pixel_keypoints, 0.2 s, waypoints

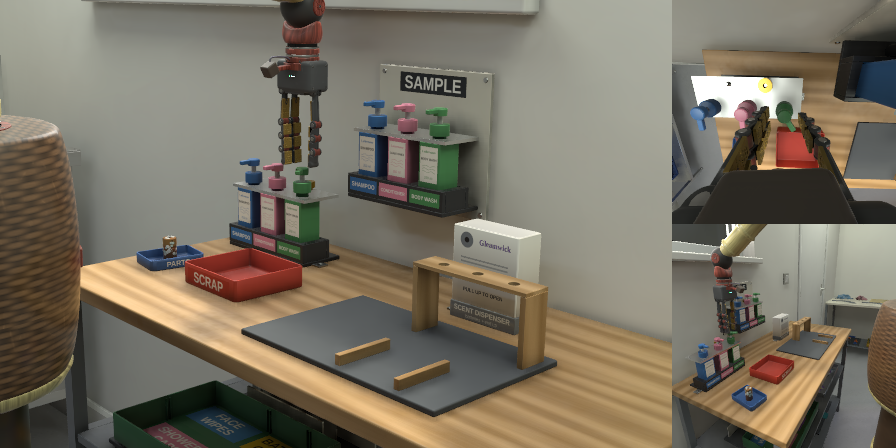R -64 -133 1857, -1 97 24, 72 17 -67, 46. Base. Camera 517, 1 -97 -23

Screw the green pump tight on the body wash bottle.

R466301500450394493482397506 B500500500
